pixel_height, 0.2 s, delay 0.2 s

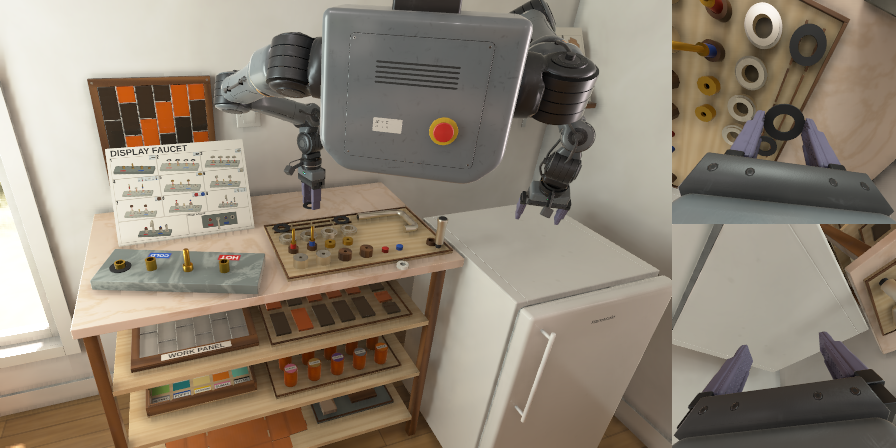R 594 577 1145, 11 88 46, -97 0 23, 94. L -55 673 1372, 3 100 -6, -52 6 85, 53. Base. Camera 766, 2 48 88, 100 -4 0

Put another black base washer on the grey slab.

R537215188 L285206104500496501490 B500500500
